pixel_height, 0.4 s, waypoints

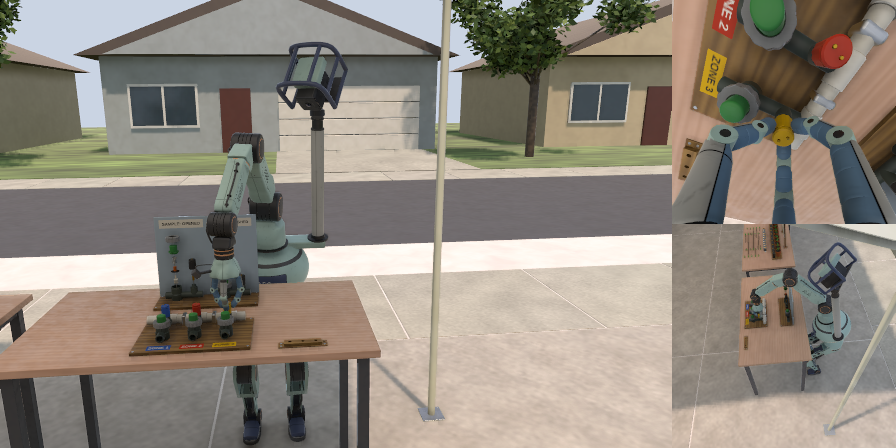R -338 601 1490, 0 100 0, -5 0 100, 19, tips 0 -19 146, 15 9 146, -15 8 147. Base. Camera 685, 0 23 97, 100 1 0

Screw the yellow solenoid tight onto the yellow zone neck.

R226303085500490500502t500498500i502501500m498501500 B500500500
